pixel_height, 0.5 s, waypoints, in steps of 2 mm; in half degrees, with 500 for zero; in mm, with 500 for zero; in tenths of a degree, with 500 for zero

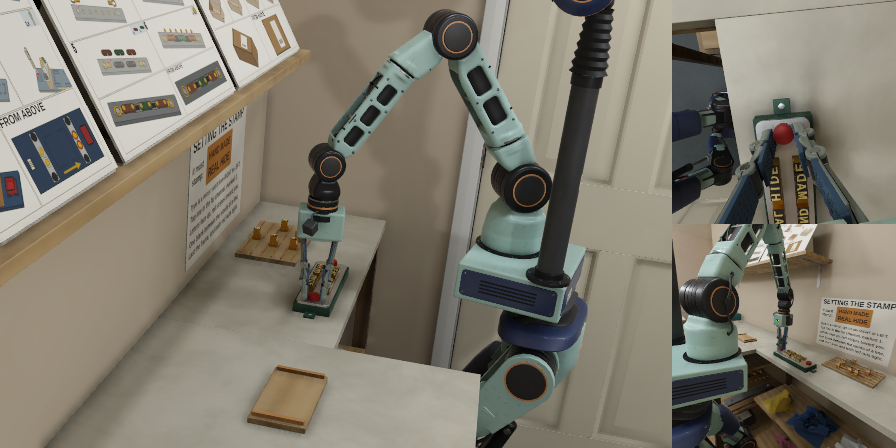R 33 795 1748, 0 100 -1, -100 0 1, 25. Base. Camera 1665, 3 35 94, 100 -10 0

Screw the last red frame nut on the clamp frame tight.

R314288436501611499495 B500500500
